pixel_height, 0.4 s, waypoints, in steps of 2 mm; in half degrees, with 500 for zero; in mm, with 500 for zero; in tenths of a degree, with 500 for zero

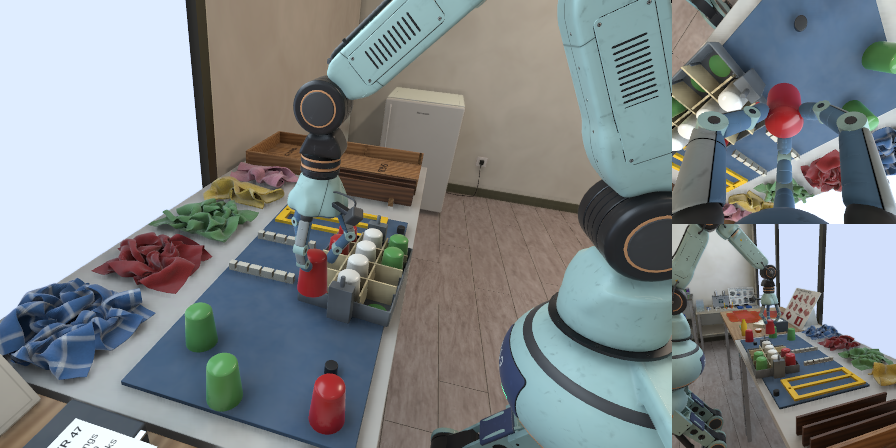R -8 361 557, 0 100 -1, -99 0 -12, 38, tips 0 -27 146, 24 13 146, -23 14 146. Base. Camera 1331, 4 47 88, 100 -8 0

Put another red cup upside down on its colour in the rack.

R331226474501494500485t500507497i490495496m510494496 B500500500
